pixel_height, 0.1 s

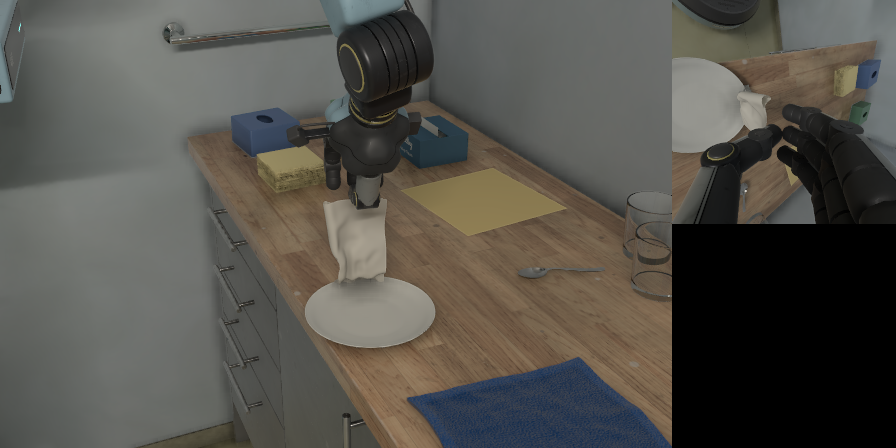R 19 449 1026, -11 79 60, -14 -61 78, 0, tips 0 -15 177, 30 6 178, 0 8 180, -30 2 178. Camera 638, -1 45 89, 100 2 0

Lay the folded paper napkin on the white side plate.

R357191177500500500500t500504499i500500500m500495499r500500500
